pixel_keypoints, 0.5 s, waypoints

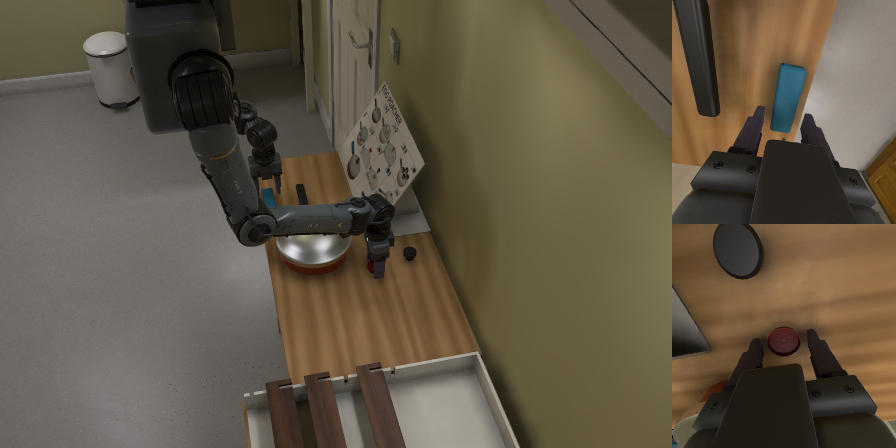R 110 114 1904, 1 72 70, 21 68 -70, 64. L -209 -104 2084, 1 72 70, -98 15 -14, 53. Base. Camera 1428, -1 -72 -70

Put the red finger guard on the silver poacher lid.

R540515501536548497541571505 L428402500 B500500500
